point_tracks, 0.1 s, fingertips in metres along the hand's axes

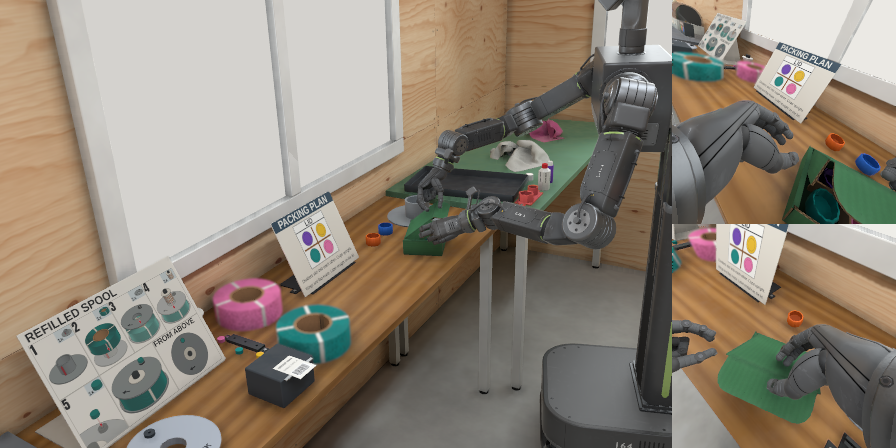R 291 -53 2024, 18 97 -16, -91 22 35, 27, tips 13 19 105, 20 59 106, 5 59 105, -8 34 55, -18 33 50. L 262 21 1920, -40 23 89, 87 -22 45, 18, tips 13 -24 104, 20 -54 106, 5 -55 106, -8 -34 56, -18 -33 51. Base. Camera 871, -7 -92 -38
0: (424.0, 167.0, 2.042)
1: (439.5, 203.5, 2.015)
2: (424.4, 207.1, 2.032)
3 thumb: (0.013, 0.019, 0.105)
4 index: (0.020, 0.059, 0.106)
5 middle: (0.005, 0.059, 0.105)
6 ring: (-0.008, 0.034, 0.055)
7 little: (-0.018, 0.033, 0.050)
10: (450.0, 220.3, 1.814)
11: (432.3, 228.8, 1.929)
12: (421.5, 231.7, 1.912)
13 thumb: (0.013, -0.024, 0.104)
14 index: (0.020, -0.054, 0.106)
15 middle: (0.005, -0.055, 0.106)
16 ring: (-0.008, -0.034, 0.056)
17 little: (-0.018, -0.033, 0.051)
base: (0.000, 0.000, 0.000)

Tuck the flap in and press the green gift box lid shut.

0: (424.1, 167.2, 2.042)
1: (439.5, 203.7, 2.015)
2: (424.5, 207.3, 2.032)
3 thumb: (0.012, 0.019, 0.105)
5 middle: (0.005, 0.060, 0.105)
6 ring: (-0.008, 0.033, 0.055)
10: (433.3, 215.5, 1.818)
11: (423.8, 228.0, 1.934)
12: (411.7, 229.8, 1.923)
16 ring: (-0.008, -0.033, 0.056)
17 little: (-0.018, -0.033, 0.050)
